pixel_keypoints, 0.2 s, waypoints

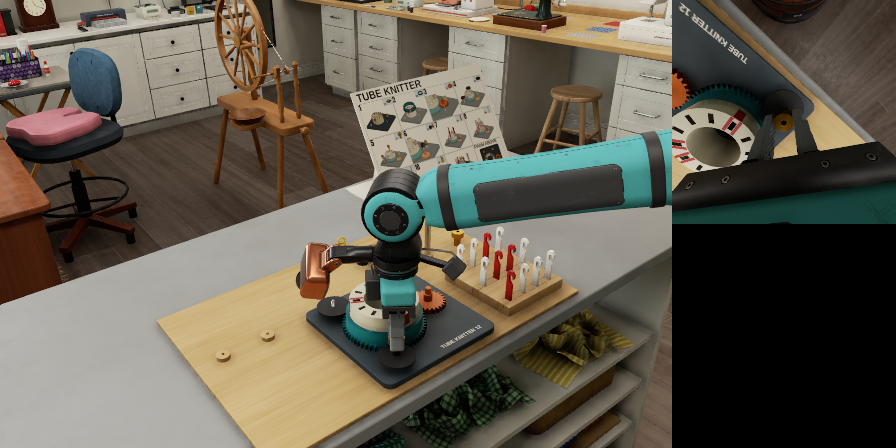R 92 172 952, 5 89 46, -1 46 -89, 23. Camera 674, -5 -88 -46

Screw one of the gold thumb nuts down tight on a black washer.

R560568500567658494553676507
